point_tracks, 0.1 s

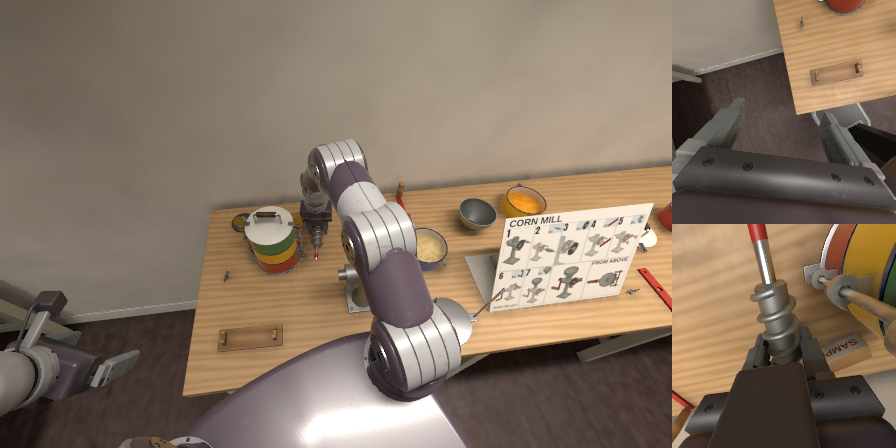R -60 18 975, 0 60 80, -100 -1 0, 40. L -395 212 493, -9 20 98, 95 32 2, 94. Base. Head -27 53. Camera 864, 0 -60 -80
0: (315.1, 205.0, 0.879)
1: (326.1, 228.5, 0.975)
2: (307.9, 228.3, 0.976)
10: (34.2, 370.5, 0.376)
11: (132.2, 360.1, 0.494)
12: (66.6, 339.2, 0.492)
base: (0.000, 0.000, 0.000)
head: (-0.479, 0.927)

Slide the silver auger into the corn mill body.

0: (314.6, 200.0, 0.863)
1: (324.3, 224.5, 0.959)
2: (308.8, 224.4, 0.959)
10: (34.1, 370.7, 0.376)
11: (132.1, 360.2, 0.494)
12: (66.5, 339.3, 0.492)
